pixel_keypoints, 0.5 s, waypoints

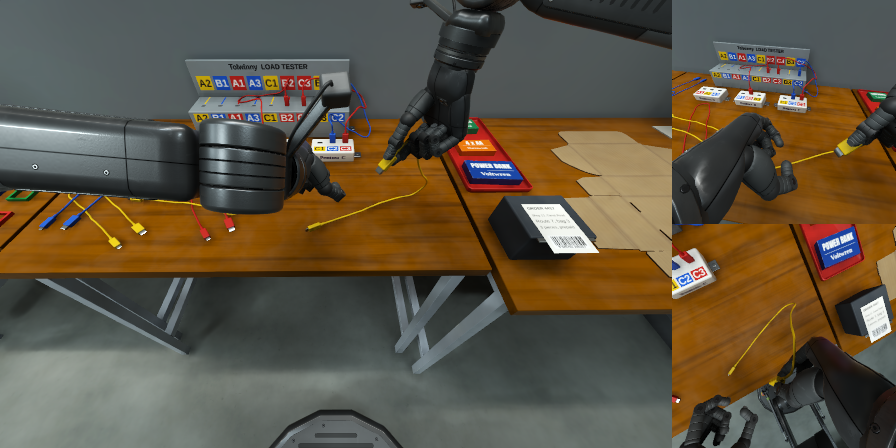R 94 -110 398, -65 68 32, 62 25 74, 0, tips 15 37 124, 16 55 126, 6 45 63, -10 42 56, -22 42 51. L -5 -68 420, 55 31 77, 43 69 -59, 12, tips 17 -27 106, 17 -66 107, 6 -44 74, -10 -40 66, -22 -39 59. Base. Head 0 36. Camera 424, 0 -65 -76

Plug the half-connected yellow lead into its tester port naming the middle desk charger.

R651294487585387487590395488t502513495i502485494m500500500r500500500l501499501 L456399628483476618478462606t500500500i500500500m500500500r500500500l500500501 B500500500 E499500
